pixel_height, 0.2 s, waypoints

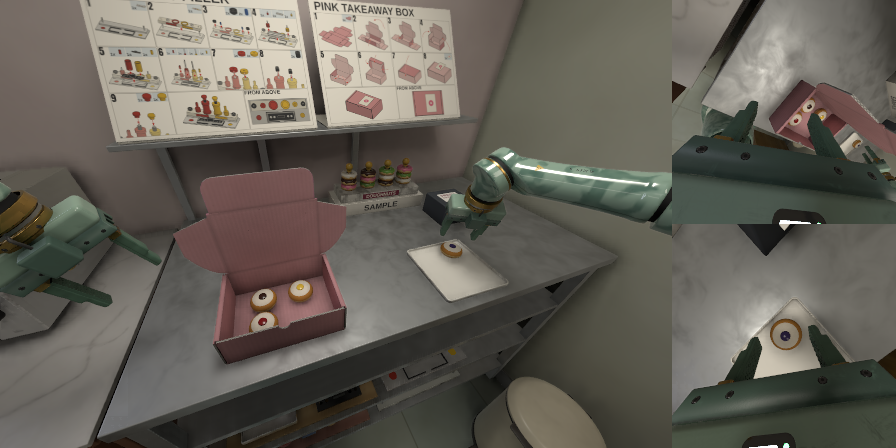R 330 366 480, 6 95 31, 97 1 -24, 66. L -318 262 233, 25 93 27, 64 -37 68, 70. Base. Head -18 35. Camera 443, 0 57 82, 100 0 0

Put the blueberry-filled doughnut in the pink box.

R453241044 B500500500
